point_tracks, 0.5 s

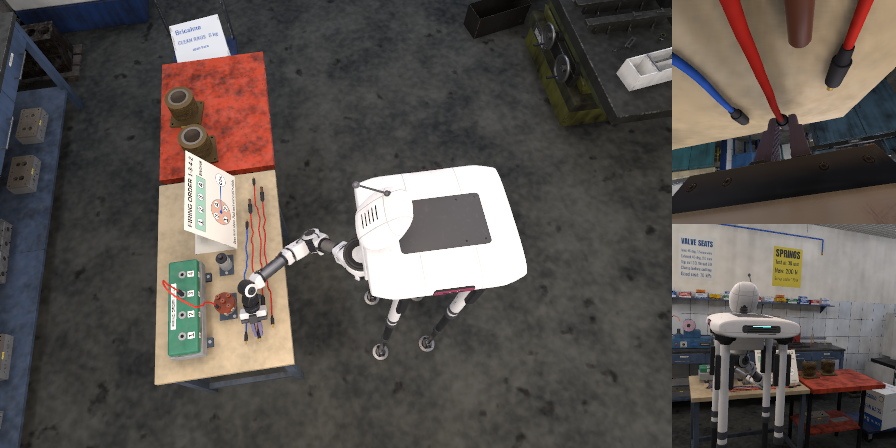R -337 473 1977, 14 92 37, 98 -17 4, 14. Base. Camera 2018, -3 -42 -91
0: (251.7, 308.6, 1.932)
1: (253.6, 332.7, 1.976)
2: (261.4, 331.3, 1.978)
base: (0.000, 0.000, 0.000)

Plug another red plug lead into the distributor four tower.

0: (243.2, 304.8, 1.849)
1: (251.4, 324.5, 1.919)
2: (255.8, 322.4, 1.922)
